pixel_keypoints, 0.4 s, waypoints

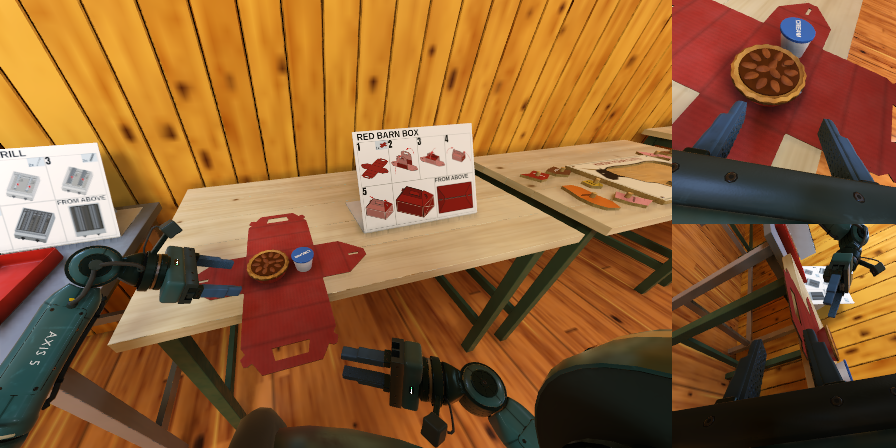R 24 252 416, -97 -4 26, -6 -92 -38, 40. L -229 115 500, 71 23 67, 50 51 -70, 75. Base. Camera 1263, 0 -81 -59

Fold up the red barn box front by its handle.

R582727499 L328557602394584596385544588 B500500500
